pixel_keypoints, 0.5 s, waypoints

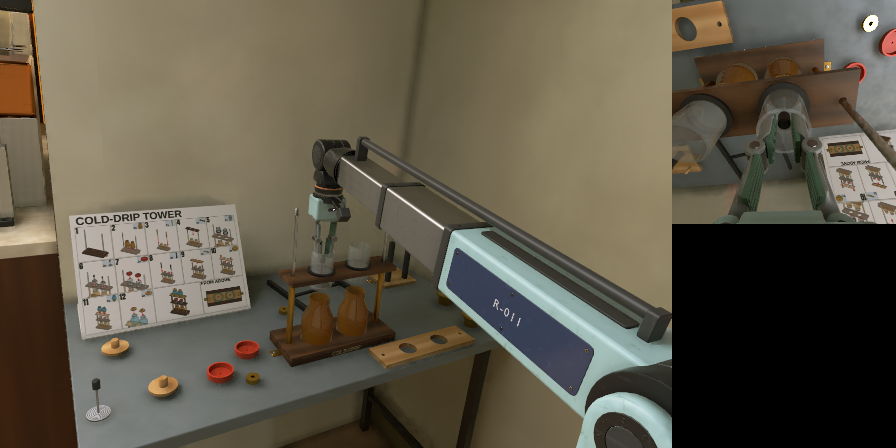R -30 63 1132, -9 94 32, -90 6 -43, 15. Camera 1433, 9 -95 -32

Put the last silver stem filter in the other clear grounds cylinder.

R492453494
